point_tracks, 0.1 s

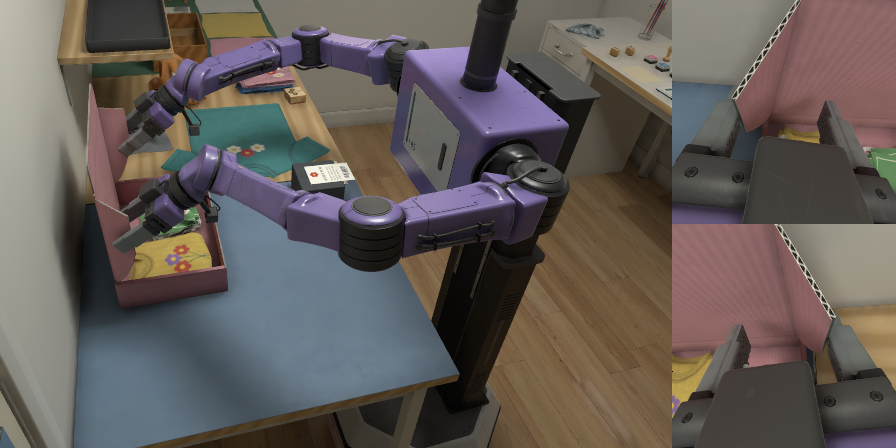R -477 -189 1264, -78 61 11, -39 -62 69, 73. L -387 10 1035, -83 50 24, -18 -65 74, 73. Base. Camera 896, 7 -76 -64
0: (162.5, 104.9, 1.251)
1: (125.2, 149.8, 1.232)
2: (119.9, 128.6, 1.296)
10: (174.4, 195.1, 1.007)
11: (126.8, 212.5, 1.070)
12: (122.0, 245.7, 1.001)
base: (0.000, 0.000, 0.000)

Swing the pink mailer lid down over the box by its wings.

0: (158.7, 100.7, 1.246)
1: (122.3, 146.5, 1.230)
2: (117.4, 125.4, 1.294)
10: (170.9, 193.3, 0.996)
11: (124.1, 212.2, 1.061)
12: (119.5, 245.7, 0.992)
